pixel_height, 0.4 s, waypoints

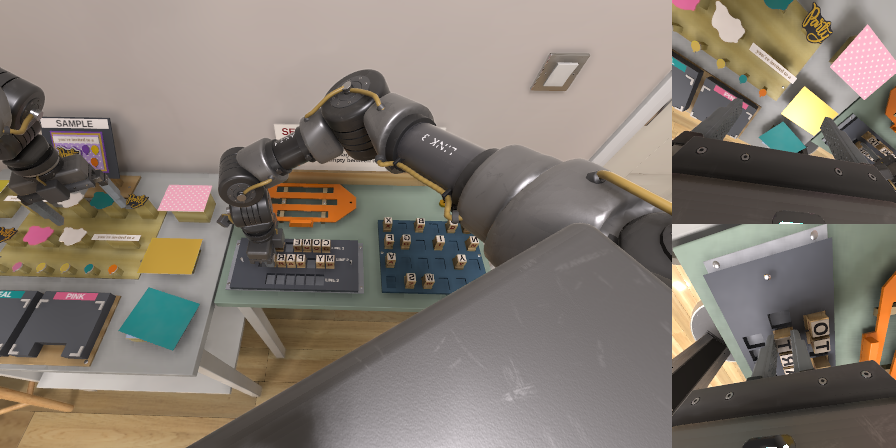R -163 681 365, 0 100 0, 3 0 100, 20. L -517 512 389, 0 100 0, 92 0 39, 110. Base. Head -28 55. Camera 717, 0 82 57, 100 0 0

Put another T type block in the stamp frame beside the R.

R270257036500500500513 L089209205 B500500500
